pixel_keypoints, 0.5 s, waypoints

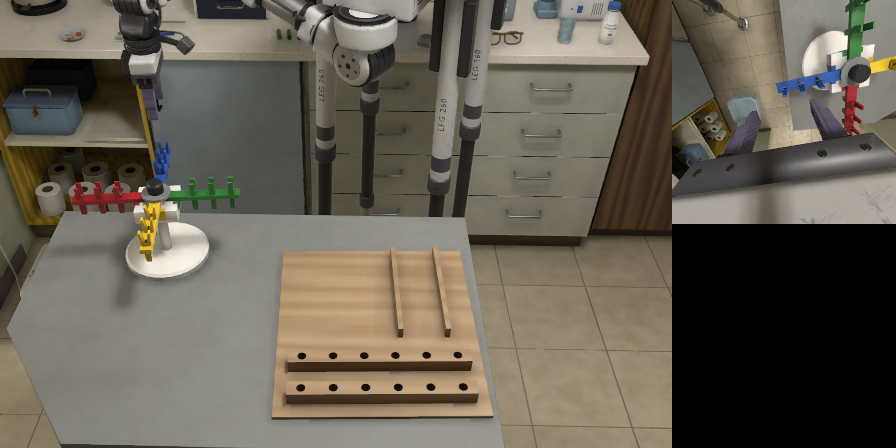R -364 -242 1459, 1 76 64, 8 64 -76, 70. Base. Camera 1030, 0 -76 -64

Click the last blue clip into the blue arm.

done
